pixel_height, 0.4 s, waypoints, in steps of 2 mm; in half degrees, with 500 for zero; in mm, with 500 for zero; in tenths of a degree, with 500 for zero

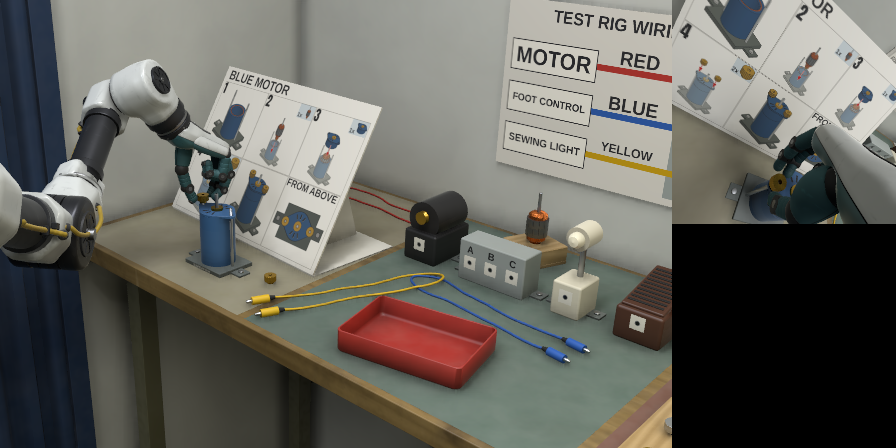R -214 497 1355, -1 100 0, 81 1 59, 23, tips 15 28 124, 24 66 125, 7 65 125, -10 41 60, -22 39 54. Base. Camera 1477, 1 38 93, 100 -2 0

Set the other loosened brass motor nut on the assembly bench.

R202192490499562499489t500504501i500491500m499491500r500499506l501499505 B500500500
